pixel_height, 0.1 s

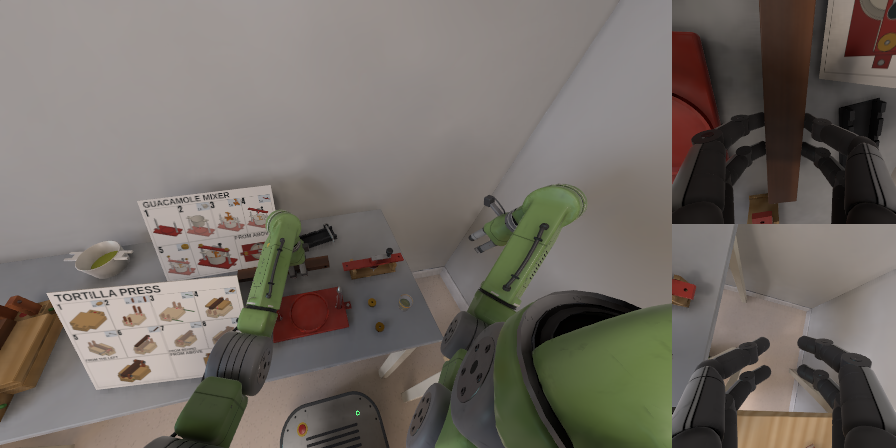R 439 522 419, 9 91 41, 88 -26 39, 29, tips 18 -23 146, 18 23 146, -18 23 146, -18 -24 147. L -132 688 432, 3 99 14, -18 -14 97, 33, tips 19 24 145, 18 -25 145, -18 -25 145, -18 24 145. Base. Camera 743, 0 74 68, 100 0 0

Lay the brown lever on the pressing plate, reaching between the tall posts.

R483238222t500500500i500500500m500500500r500500500 L297263061500500501485t500462479i500552467m500551467r500449467 B500500500
